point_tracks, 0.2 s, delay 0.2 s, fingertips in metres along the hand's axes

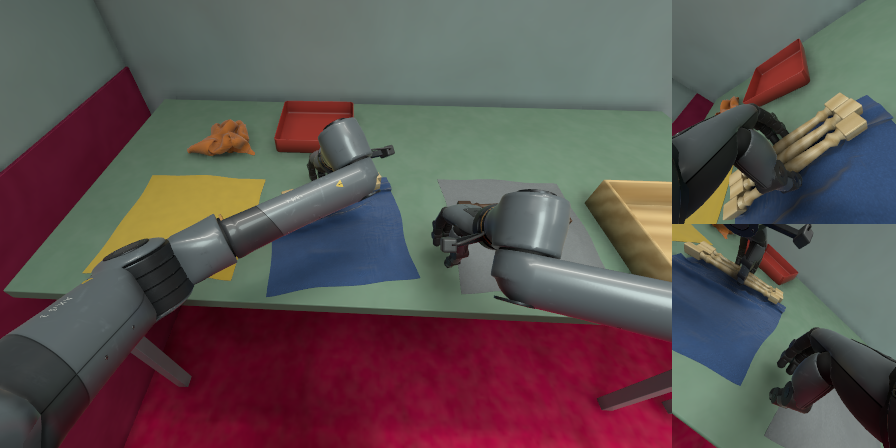R 207 49 588, -1 66 75, -7 -75 66, 32, tips 17 23 123, 26 71 125, 6 71 125, -15 71 121. L -8 -86 735, 0 65 76, 36 71 -61, 55, tips 17 -11 124, 27 -82 125, 6 -82 125, -16 -82 121. Base. Head 0 49. Camera 537, 0 -66 -75
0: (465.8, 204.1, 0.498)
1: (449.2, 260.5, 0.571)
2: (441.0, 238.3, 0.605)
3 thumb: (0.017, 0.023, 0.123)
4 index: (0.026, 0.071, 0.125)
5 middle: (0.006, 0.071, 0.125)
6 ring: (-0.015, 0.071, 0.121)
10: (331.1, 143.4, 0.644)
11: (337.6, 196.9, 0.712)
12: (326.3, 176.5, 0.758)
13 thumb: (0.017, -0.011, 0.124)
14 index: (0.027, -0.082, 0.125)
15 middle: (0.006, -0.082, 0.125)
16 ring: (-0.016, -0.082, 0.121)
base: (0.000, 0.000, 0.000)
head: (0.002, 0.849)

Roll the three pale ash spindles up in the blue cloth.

0: (465.7, 204.1, 0.498)
1: (449.2, 260.6, 0.571)
2: (440.9, 238.3, 0.605)
4 index: (0.025, 0.071, 0.125)
10: (322.6, 131.6, 0.661)
11: (327.7, 183.3, 0.733)
12: (321.9, 167.4, 0.771)
13 thumb: (0.018, -0.025, 0.123)
14 index: (0.026, -0.075, 0.124)
15 middle: (0.006, -0.078, 0.124)
16 ring: (-0.016, -0.080, 0.121)
head: (0.003, 0.848)
